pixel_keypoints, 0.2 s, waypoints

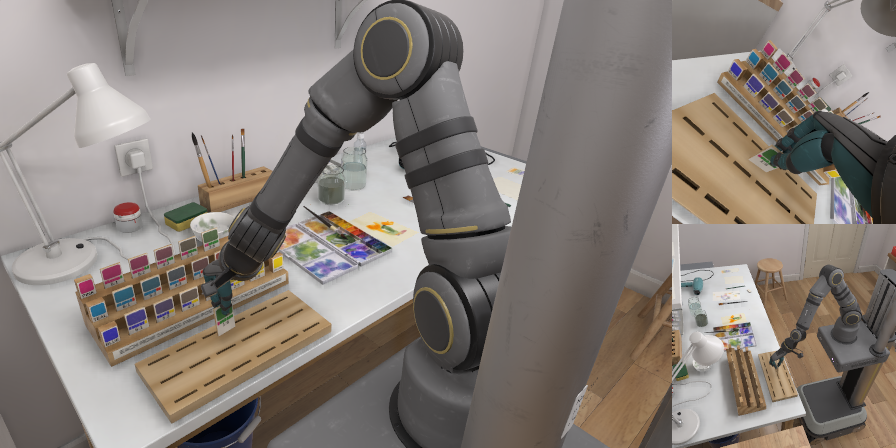R -190 140 819, -2 87 49, -66 -38 65, 0, tips 12 33 105, 18 44 106, 3 47 105. Base. Camera 634, 2 -87 -49

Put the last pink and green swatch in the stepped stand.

R380481538390576535384568535t502513495i499491496m501497498 B500500500
